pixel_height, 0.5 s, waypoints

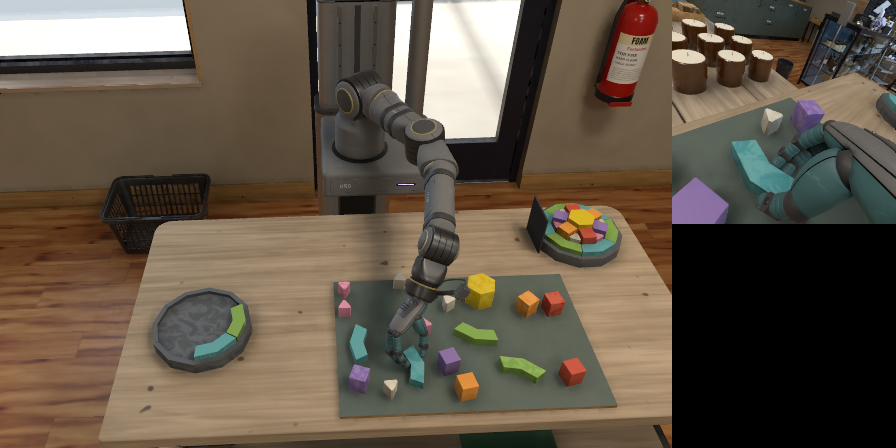R 135 946 705, 23 91 -34, -91 8 -42, 24, tips 13 20 105, 20 57 105, 6 58 105. Base. Camera 974, -1 66 76, 100 1 0

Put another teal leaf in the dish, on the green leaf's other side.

R412355028500499500482t501513496i499493498m499493498 B500501499
